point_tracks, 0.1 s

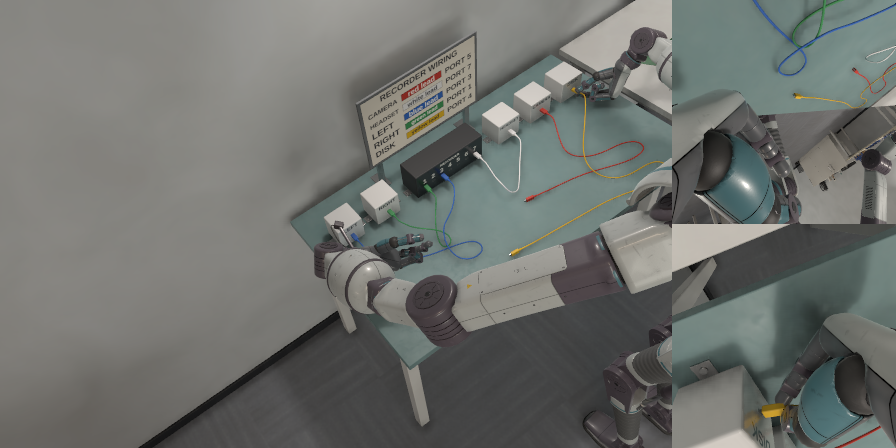R 825 -451 2057, -85 11 52, 38 81 44, 0, tips 12 53 150, 24 71 156, 9 56 79. L 227 49 1618, 82 -37 -45, -57 -44 -69, 11, tips 21 -36 153, 23 -80 155, 9 -54 93. Base. Camera 1560, -19 -59 -79
0: (618.5, 80.7, 1.994)
1: (579.2, 86.4, 2.052)
2: (580.4, 91.7, 2.061)
3: (0.012, 0.053, 0.150)
4: (0.024, 0.071, 0.156)
5: (0.009, 0.056, 0.079)
10: (382.2, 257.0, 1.671)
11: (417.9, 239.0, 1.607)
12: (423.6, 243.9, 1.628)
13: (0.021, -0.036, 0.153)
14: (0.023, -0.080, 0.155)
15: (0.009, -0.054, 0.093)
base: (0.000, 0.000, 0.000)

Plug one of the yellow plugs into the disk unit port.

0: (616.9, 79.8, 1.998)
1: (577.7, 85.3, 2.055)
2: (578.8, 90.6, 2.064)
3: (0.024, 0.075, 0.141)
4: (0.031, 0.038, 0.141)
5: (0.009, 0.055, 0.079)
10: (382.1, 257.2, 1.672)
11: (417.8, 239.2, 1.608)
12: (423.4, 244.0, 1.629)
15: (0.009, -0.054, 0.092)
